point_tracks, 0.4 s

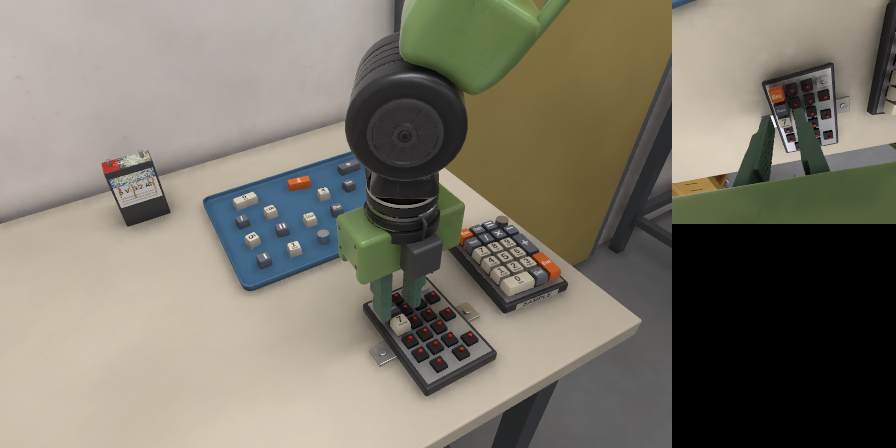R 66 92 522, 5 76 65, 89 -33 31, 26. Base. Camera 452, -5 -76 -65
0: (399.6, 224.2, 0.445)
1: (377.5, 315.6, 0.515)
2: (413.5, 299.3, 0.530)
base: (0.000, 0.000, 0.000)

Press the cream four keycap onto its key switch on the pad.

0: (365.5, 174.2, 0.506)
1: (349.6, 261.5, 0.577)
2: (383.3, 249.2, 0.591)
